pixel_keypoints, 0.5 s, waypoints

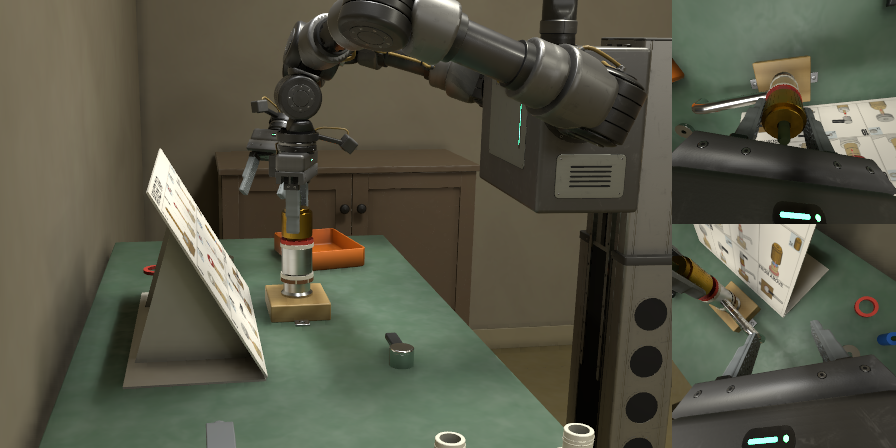R -137 -66 1579, -28 89 -37, -90 -11 42, 72. L -65 -3 1396, -1 98 22, -18 21 -96, 50. Base. Camera 1281, 1 -98 -22

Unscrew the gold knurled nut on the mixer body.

R446367500448450500407444500 L461388499448501499472488500 B500500500
